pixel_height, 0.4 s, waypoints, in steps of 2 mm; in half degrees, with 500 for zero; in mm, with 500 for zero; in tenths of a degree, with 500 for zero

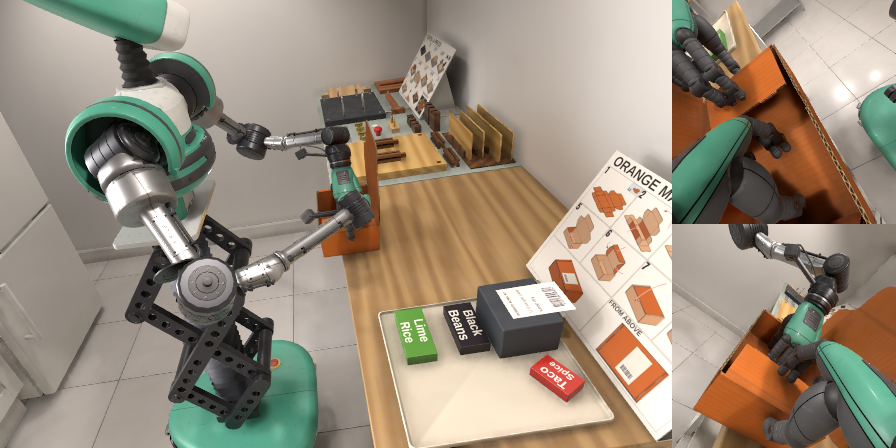R -36 597 916, -2 94 35, -6 -35 94, 52, tips 15 13 124, 23 82 125, 6 80 125, -10 40 66, -22 39 60. L -57 646 1051, -2 99 15, -15 -15 98, 52, tips 15 -13 124, 24 -81 126, 7 -80 125, -10 -40 66, -22 -39 59. Base. Camera 1549, -6 54 84, 99 12 0

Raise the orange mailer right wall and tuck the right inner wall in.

R350231468482500499500t500500500i500499501m501500501r500500501l500500500 L342216446503500501500t500500500i499500500m500500500r500500500l500500500 B500500500
